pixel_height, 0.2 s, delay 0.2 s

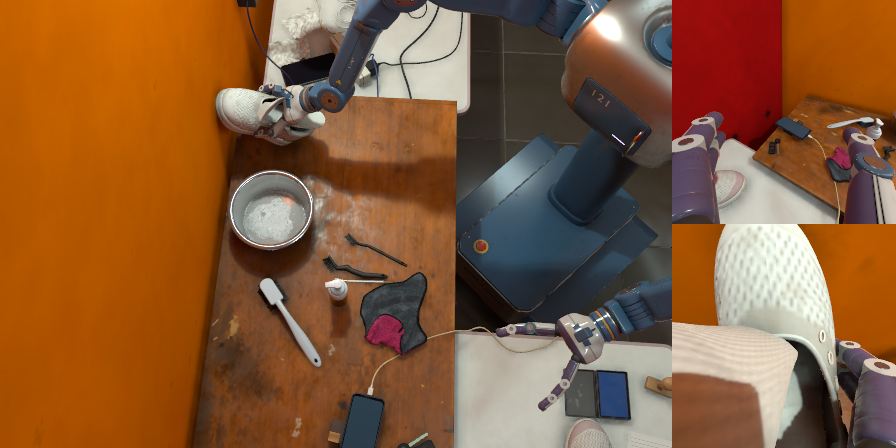R -228 1451 850, -81 57 11, 7 -10 99, 83, tips 0 -53 145, 12 49 147, -12 46 146. L 314 1265 197, -86 29 -42, -42 5 90, 126, tips 0 75 145, 12 -74 147, -12 -74 147. Camera 1576, -3 93 36, 100 3 0

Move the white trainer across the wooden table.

R260112128500500500486t500524499i500478498m500477497 L524366312500500500500
